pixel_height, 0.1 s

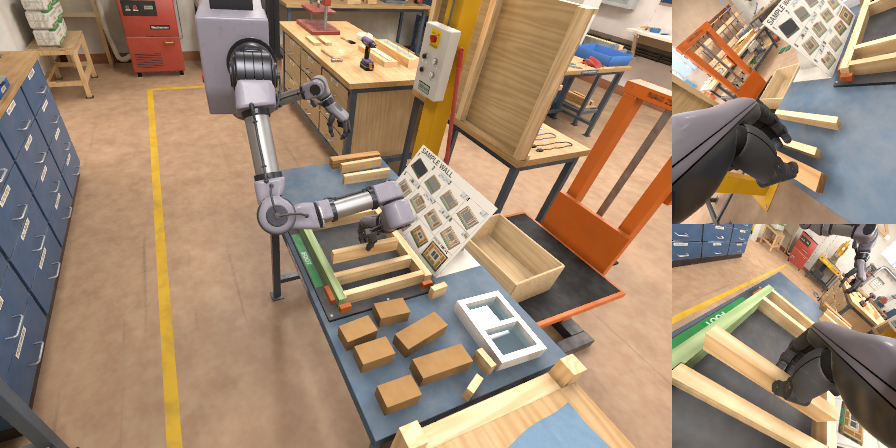R 158 790 864, -1 100 0, -38 0 93, 14, tips 15 33 124, 22 62 125, 5 62 125, -12 43 56, -28 40 51. L 64 733 1501, 0 100 0, -95 0 30, 28, tips 15 -25 124, 22 -68 125, 5 -68 125, -11 -40 66, -27 -37 59. Base. Camera 894, 5 64 77, 100 -8 0

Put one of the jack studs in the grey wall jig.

R365244102499499500486t502520493i499489496m500490496r500499500l500500500 L336134161500500500501t500500500i500500500m500500500r500500500l500499499 B500500500
